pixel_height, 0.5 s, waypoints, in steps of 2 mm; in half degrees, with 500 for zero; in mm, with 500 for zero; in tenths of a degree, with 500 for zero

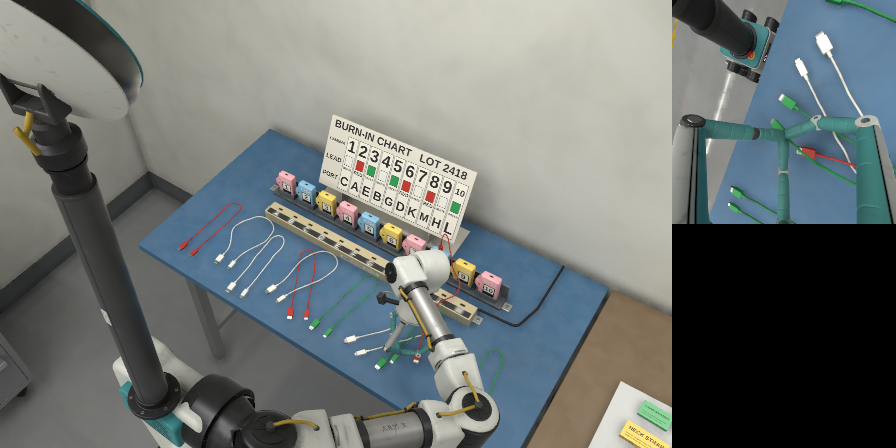R 90 1484 844, -24 94 -25, 63 35 69, 1, tips 0 -4 166, 7 3 167, -7 3 167. Base. Camera 2300, -3 75 66, 100 4 0

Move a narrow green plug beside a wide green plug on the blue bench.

R401361407500489500499t500506496i491495495m510495494 B499499500
